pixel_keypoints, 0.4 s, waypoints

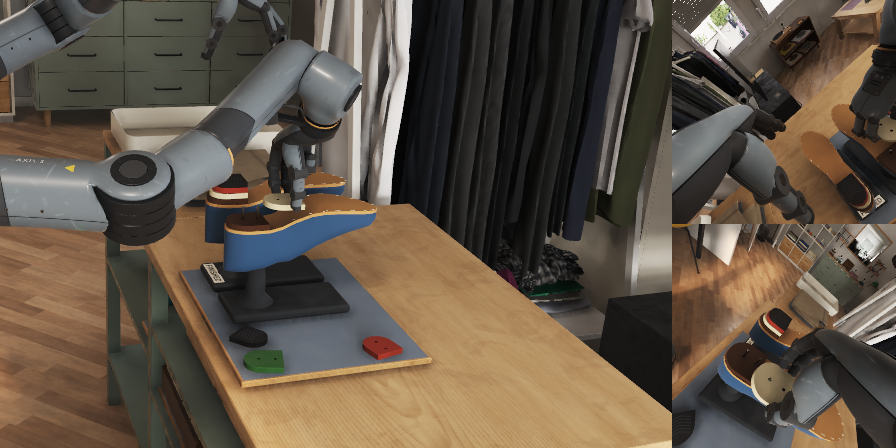R -73 -46 1540, -7 94 34, -37 -34 86, 49, tips 17 14 124, 27 79 124, 6 79 125, -13 41 59. L -150 -279 1621, -7 93 35, -96 3 -27, 96, tips 17 13 122, 29 -106 123, 6 -107 125, -18 -107 121. Camera 729, 7 -93 -36

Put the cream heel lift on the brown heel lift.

R426340507429461511418445503t500507499i500497500m500497499r500500500 L410138500
